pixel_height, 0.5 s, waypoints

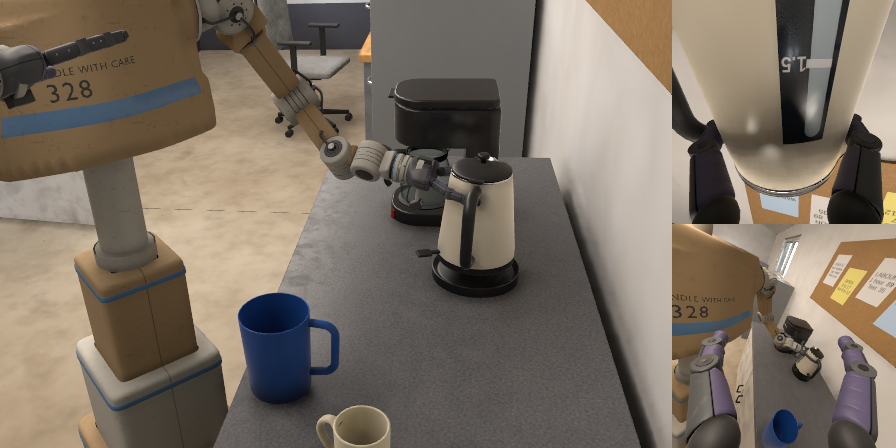R -348 210 910, 43 7 90, 85 -38 -38, 126, tips 0 -74 146, 0 74 147. L 262 579 1239, 92 12 -37, 38 0 93, 118, tips 0 68 147, 0 -66 147. Camera 784, -2 46 89, 100 4 0

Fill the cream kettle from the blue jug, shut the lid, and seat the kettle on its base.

R079055573500500500500 L479196182499500500486t500470504i500548500
